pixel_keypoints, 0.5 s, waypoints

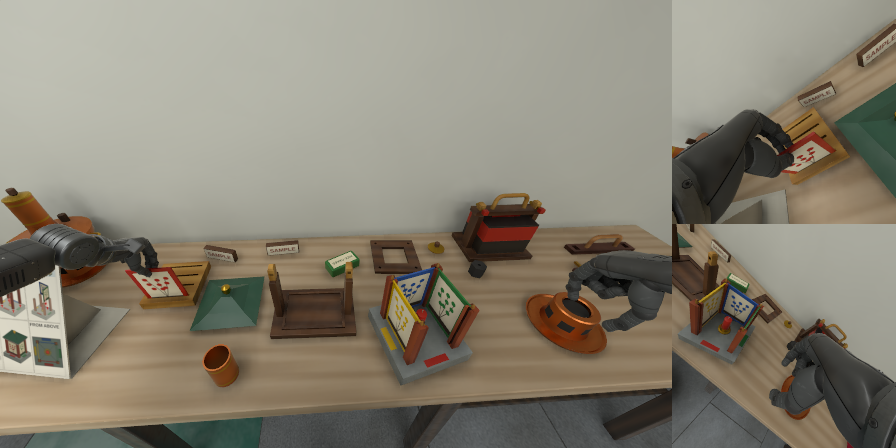R 411 135 410, 1 80 60, -23 -58 78, 25, tips 15 19 124, 15 75 125, 6 43 74, -10 40 66, -21 39 59. L -498 123 680, -1 76 65, 9 64 -76, 1, tips 15 -38 124, 24 -54 125, 7 -54 125, -10 -40 66, -22 -40 59. Base. Camera 660, 0 -80 -61

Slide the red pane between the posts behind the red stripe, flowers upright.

R807542500768642500740607500t500500500i500500500m500500500r500500500l500501499 L282502463306558472308551463t501485495i498507497m499506497r500500495l501499495 B500500500
